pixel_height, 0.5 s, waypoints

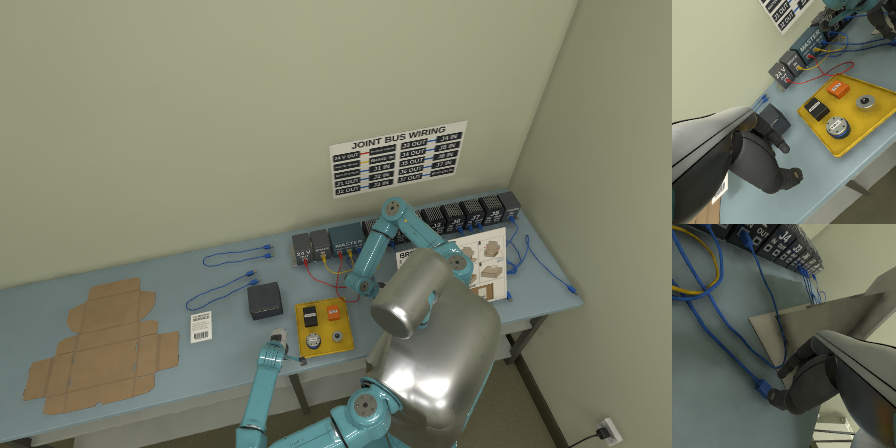R 118 1446 777, 11 97 -20, 88 0 48, 8, tips 15 30 123, 16 65 124, 6 43 73. L -237 1320 548, 0 100 0, 14 0 -99, 15, tips 15 -26 124, 15 -68 125, 6 -43 74. Base. Camera 1492, -4 78 63, 100 5 0

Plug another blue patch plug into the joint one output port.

R385306017500500500507t500495501i499504501m500501501 L283349171500500500499t500501500i500501500m500500499 B500500500
